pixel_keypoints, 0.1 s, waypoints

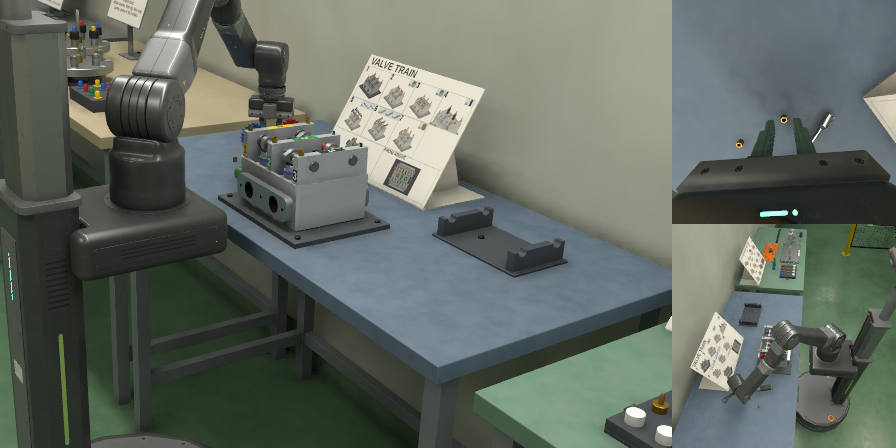R -168 -204 2310, -5 93 36, 100 8 -5, 26. Base. Camera 695, 5 -93 -36

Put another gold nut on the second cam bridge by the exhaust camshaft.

R435323503425391503443392504 B500500500
